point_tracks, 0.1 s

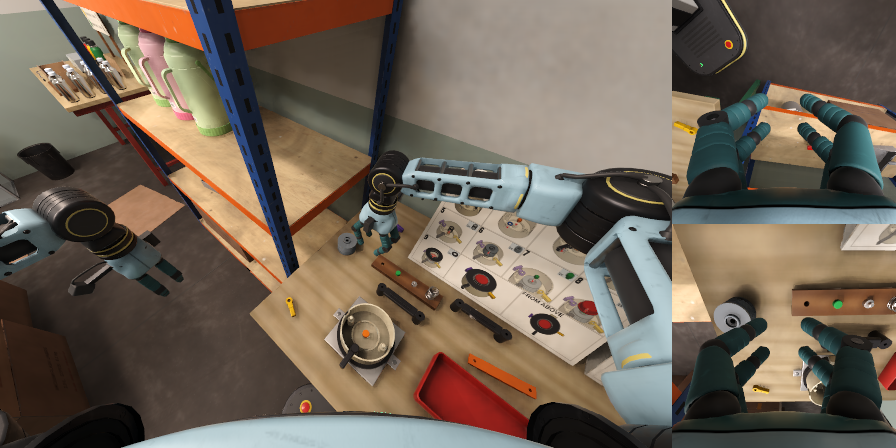R 98 47 599, -2 65 76, 75 51 -42, 34, tips 19 -25 131, 19 25 131, -19 25 131, -19 -25 131. L -387 125 508, 0 63 77, -87 -37 31, 32, tips 19 24 131, 19 -24 131, -19 -24 131, -19 24 131. Base. Camera 598, 0 -64 -77
0: (379.7, 209.3, 0.508)
1: (363.9, 235.4, 0.610)
2: (380.6, 246.4, 0.588)
3: (0.019, -0.025, 0.131)
4: (0.019, 0.025, 0.131)
5: (-0.019, 0.025, 0.131)
6: (-0.019, -0.025, 0.131)
10: (124.2, 249.6, 0.415)
11: (155.5, 273.5, 0.516)
12: (170.3, 283.9, 0.500)
13: (0.019, 0.024, 0.131)
14: (0.019, -0.024, 0.131)
15: (-0.019, -0.024, 0.131)
16: (-0.019, 0.024, 0.131)
base: (0.000, 0.000, 0.000)

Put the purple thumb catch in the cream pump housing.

0: (382.8, 206.7, 0.521)
1: (367.0, 232.6, 0.624)
2: (383.2, 243.5, 0.600)
4: (0.019, 0.026, 0.131)
10: (124.5, 249.3, 0.416)
11: (155.7, 273.2, 0.517)
12: (170.5, 283.6, 0.501)
